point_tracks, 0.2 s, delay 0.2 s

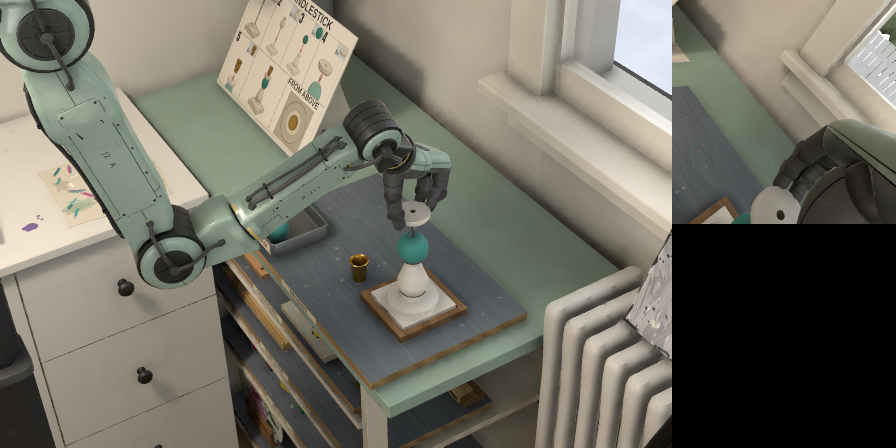R 126 -24 1843, 4 78 62, 63 -50 59, 50, tips 20 22 148, 31 91 150, 8 91 150, -13 52 68. Camera 1356, -5 -79 -62
0: (411.5, 148.4, 1.768)
1: (398.8, 219.3, 1.822)
2: (424.2, 198.1, 1.864)
3: (0.020, 0.022, 0.148)
4: (0.031, 0.091, 0.150)
5: (0.008, 0.091, 0.150)
6: (-0.013, 0.052, 0.068)

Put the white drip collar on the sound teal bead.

0: (411.0, 154.4, 1.774)
1: (401.3, 222.7, 1.832)
2: (421.3, 206.0, 1.864)
3: (0.021, 0.034, 0.147)
4: (0.030, 0.084, 0.149)
5: (0.008, 0.085, 0.149)
6: (-0.013, 0.051, 0.068)
